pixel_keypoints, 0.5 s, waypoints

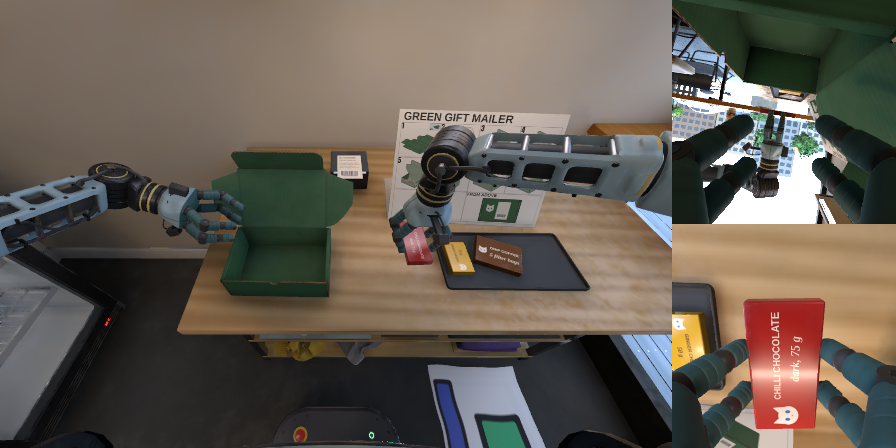R 172 36 558, 1 64 77, -100 3 -1, 46, tips 19 -31 131, 19 32 131, -19 32 131, -19 -31 131. L -220 -5 546, 91 30 27, 0 -66 75, 44, tips 19 30 131, 19 -30 131, -19 -30 131, -19 30 131. Base. Head 0 50. Camera 1380, 0 -64 -77

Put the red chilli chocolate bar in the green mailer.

R501463499512521497488522500t500514497i500476493m500476493r500524493 L336468500401481500392510500t500500500i500500500m500501500r500499500 B500502500 E500500
